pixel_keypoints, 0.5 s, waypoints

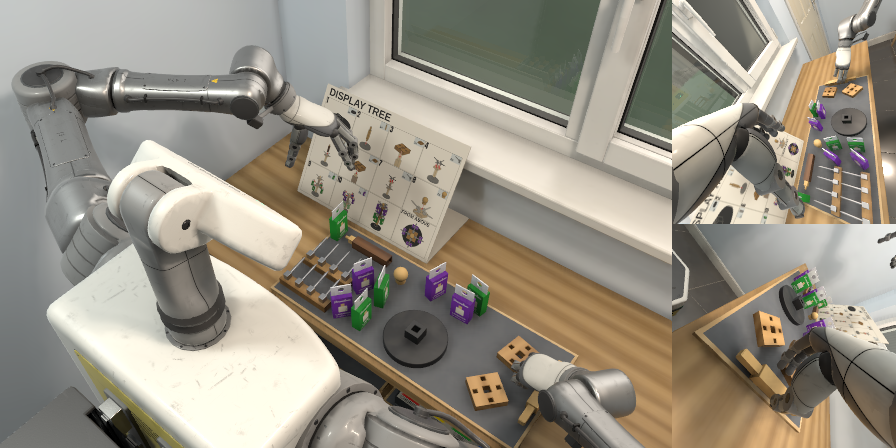R 398 321 1253, 30 40 86, -77 -43 47, 39, tips 14 23 134, 25 79 135, 7 78 135, -10 44 72. L -32 -122 1282, 5 69 72, -100 4 3, 104, tips 9 10 133, 25 -112 135, 6 -113 135, -11 -113 131. Base. Camera 1192, -5 -69 -72

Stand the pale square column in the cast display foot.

R699732514713761514689738511t500500500i500500500m500499500r500500500 L479335500 B500501500
